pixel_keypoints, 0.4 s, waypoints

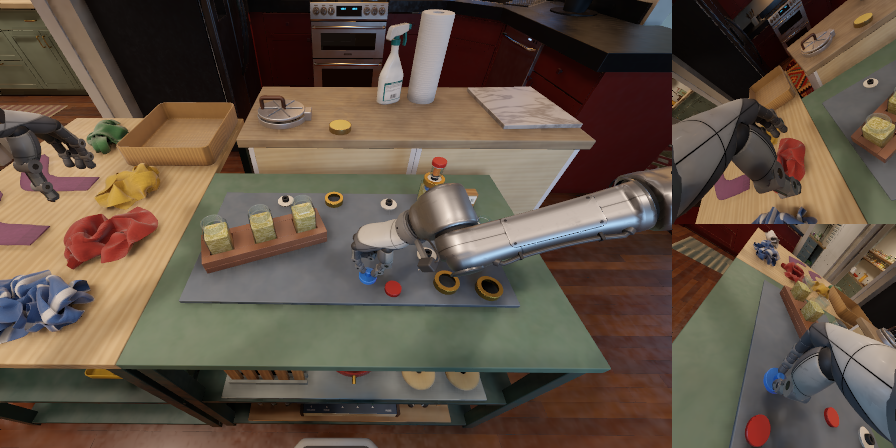R 72 102 619, 0 70 72, -93 -27 25, 2, tips 16 37 134, 17 63 135, 7 48 70, -11 45 63. L -480 -86 502, -1 70 72, 10 72 -69, 78, tips 11 -4 134, 25 -97 136, 7 -98 135, -11 -98 131. Base. Head 0 46. Camera 607, 0 -70 -72

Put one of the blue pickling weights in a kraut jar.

R475449514481512514474511510t500506498i501495499m500500500r500499501 L180330500219452505248406497t500499500i500500500m500500500r500500500 B500500500
